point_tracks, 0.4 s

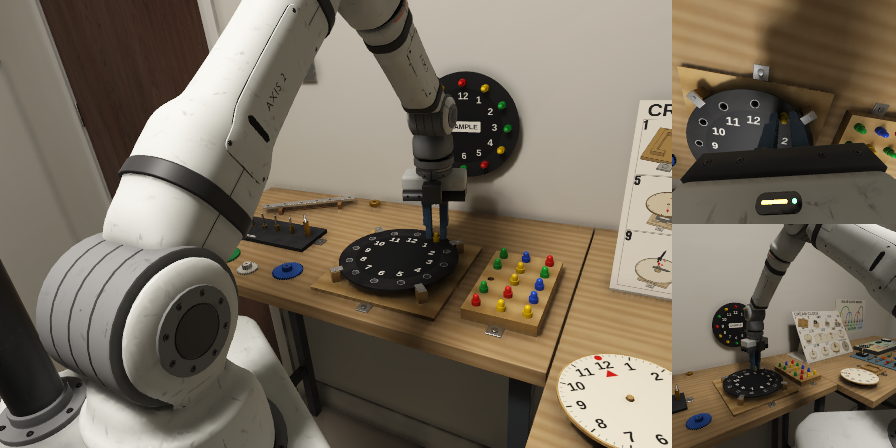R 192 15 902, 13 89 43, 94 3 -33, 16. Base. Camera 475, -13 -89 -43
0: (433.1, 171.5, 0.851)
1: (426.0, 230.4, 0.908)
2: (444.9, 230.9, 0.896)
base: (0.000, 0.000, 0.000)

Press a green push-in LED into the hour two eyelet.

0: (454.2, 162.6, 0.805)
1: (444.5, 225.1, 0.863)
2: (466.4, 225.7, 0.850)
